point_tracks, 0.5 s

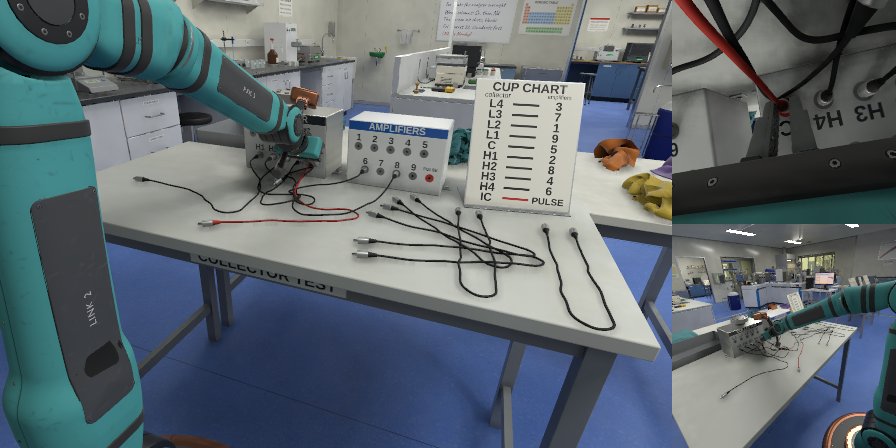R -65 -166 1068, 25 22 94, -94 -18 29, 13. Camera 364, 3 -90 -43
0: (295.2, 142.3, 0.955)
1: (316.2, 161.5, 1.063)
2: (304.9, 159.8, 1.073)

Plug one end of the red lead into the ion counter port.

0: (296.4, 142.3, 0.959)
1: (315.1, 160.7, 1.070)
2: (308.2, 159.7, 1.076)
